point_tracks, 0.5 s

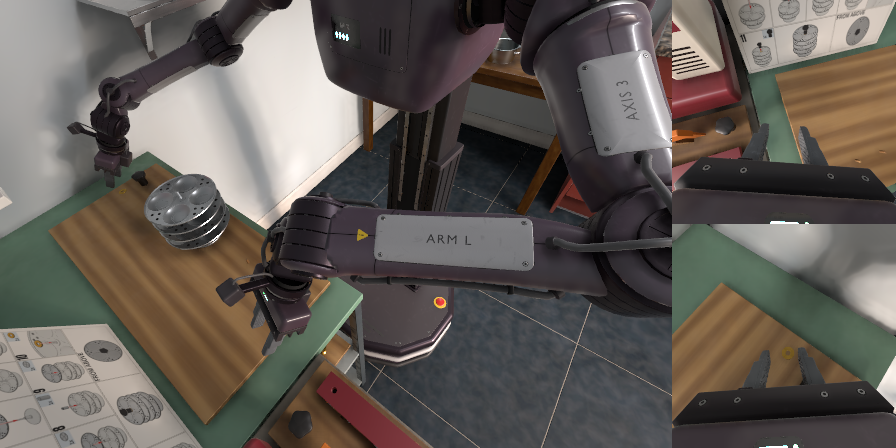R -670 -138 952, -44 59 67, -4 -76 65, 39. L -121 185 528, -37 76 54, -50 -65 58, 42. Base. Camera 1460, -9 -63 -77
0: (111.2, 147.1, 0.871)
1: (108.6, 183.9, 0.933)
2: (116.8, 170.7, 0.971)
10: (282.4, 286.6, 0.463)
11: (256.1, 318.1, 0.546)
12: (269.6, 349.8, 0.510)
base: (0.000, 0.000, 0.000)

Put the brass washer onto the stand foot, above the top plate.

0: (109.2, 149.0, 0.880)
1: (106.5, 184.8, 0.943)
2: (114.7, 171.6, 0.980)
10: (282.1, 286.3, 0.464)
11: (256.3, 318.2, 0.546)
12: (269.8, 349.7, 0.510)
